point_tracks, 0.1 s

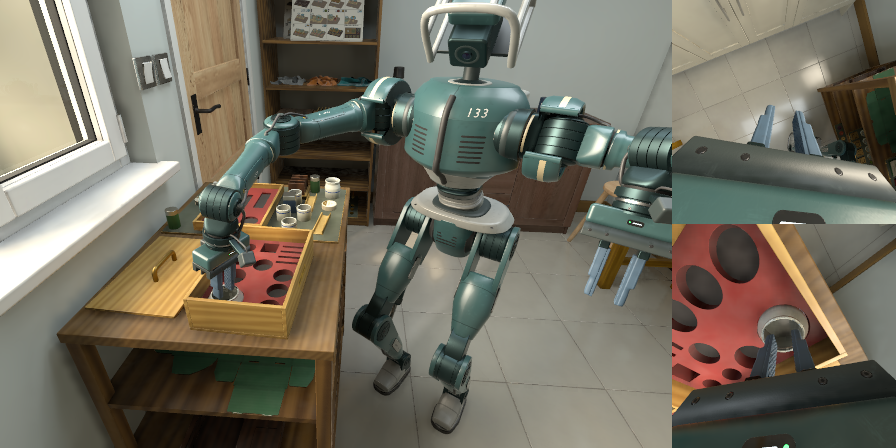R -239 136 788, -14 83 54, -51 41 -76, 22. L 397 99 544, -22 95 22, -78 -30 54, 26. Base. Camera 578, 1 -87 -49
0: (221.2, 241.4, 0.724)
1: (230.1, 281.5, 0.804)
2: (215.4, 292.2, 0.772)
10: (637.0, 212.5, 0.518)
11: (586.5, 284.4, 0.557)
12: (623.7, 297.2, 0.532)
base: (0.000, 0.000, 0.000)

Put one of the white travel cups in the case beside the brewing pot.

0: (219.9, 227.2, 0.713)
1: (229.1, 269.3, 0.794)
2: (214.2, 279.5, 0.762)
